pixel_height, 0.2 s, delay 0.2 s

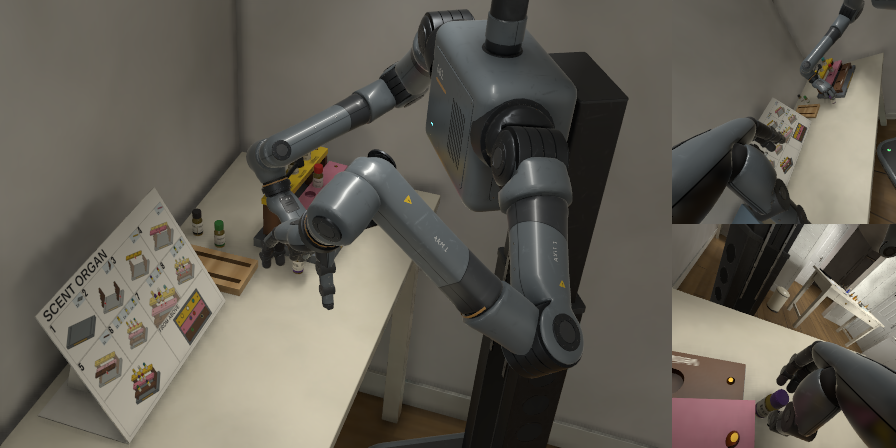R -34 1241 1591, 0 100 0, 60 -1 -80, 34, tips 16 21 124, 26 72 125, 6 72 125, -13 40 67. L -9 854 1025, -1 100 0, 53 1 -85, 96, tips 17 13 122, 29 -106 123, 6 -107 125, -18 -107 121. Base. Camera 1308, 2 59 81, 100 -4 0

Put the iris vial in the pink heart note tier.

R297248065500500500496t501503500i500497500m500496500r500500500 L306276453
